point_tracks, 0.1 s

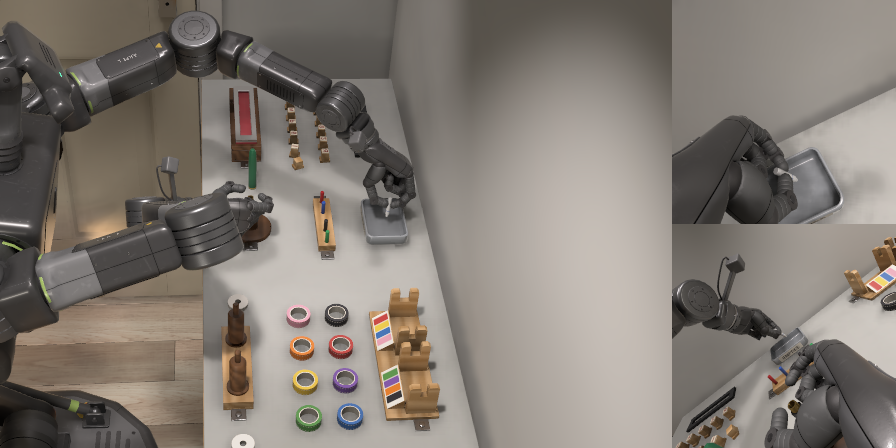R -150 -60 1900, 42 -38 83, 89 35 -29, 15, tips 17 26 107, 17 68 107, 6 44 74, -10 40 66, -21 39 59. L 100 -30 1944, -7 90 44, -99 -1 -14, 0, tips 17 -37 107, 19 -54 110, 7 -46 61, -10 -44 54, -23 -43 50. Base. Camera 1343, 6 -73 -68
0: (220.3, 214.6, 1.800)
1: (245.2, 187.4, 1.905)
2: (261.7, 193.9, 1.895)
3: (0.017, 0.026, 0.107)
4: (0.017, 0.068, 0.107)
5: (0.006, 0.044, 0.074)
6: (-0.010, 0.040, 0.066)
7: (-0.021, 0.039, 0.059)
10: (394.0, 148.1, 1.892)
11: (382.9, 207.1, 1.943)
12: (393.3, 207.2, 1.946)
13: (0.017, -0.037, 0.107)
14: (0.019, -0.054, 0.110)
15: (0.007, -0.046, 0.061)
16: (-0.010, -0.044, 0.054)
17: (-0.023, -0.043, 0.050)
base: (0.000, 0.000, 0.000)

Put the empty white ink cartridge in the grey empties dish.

0: (220.3, 214.8, 1.801)
1: (245.2, 187.6, 1.905)
2: (261.7, 194.1, 1.895)
3: (0.017, 0.025, 0.107)
4: (0.017, 0.069, 0.107)
10: (393.8, 149.8, 1.895)
11: (382.6, 208.7, 1.946)
12: (393.2, 208.8, 1.949)
13: (0.019, -0.052, 0.098)
14: (0.023, -0.036, 0.097)
15: (0.007, -0.046, 0.062)
16: (-0.010, -0.043, 0.055)
17: (-0.022, -0.043, 0.050)
